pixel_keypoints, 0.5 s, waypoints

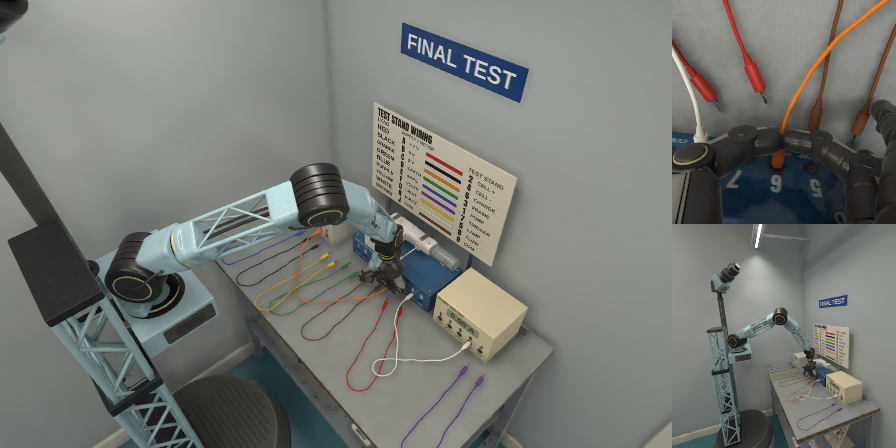R 182 219 1623, 9 68 73, -72 -46 52, 0, tips 0 -13 159, 30 95 176, 0 8 161, -30 95 176. Camera 1326, -4 -72 -69

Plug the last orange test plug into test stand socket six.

R551560501554594499548587502t500506496i500500500m500491495r500500500
